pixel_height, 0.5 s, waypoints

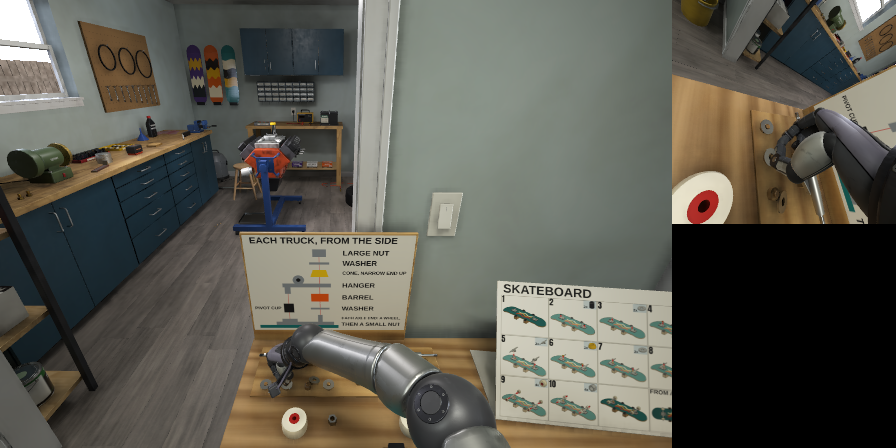R -124 620 476, 1 100 0, -70 1 71, 0, tips 14 33 90, 16 42 92, 6 37 58, -9 34 51. Base. Head 0 25. Camera 676, 0 43 90, 100 0 0

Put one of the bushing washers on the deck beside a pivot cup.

R282378056500500501500t500501499i500499499m500500500r500500501 B501498500
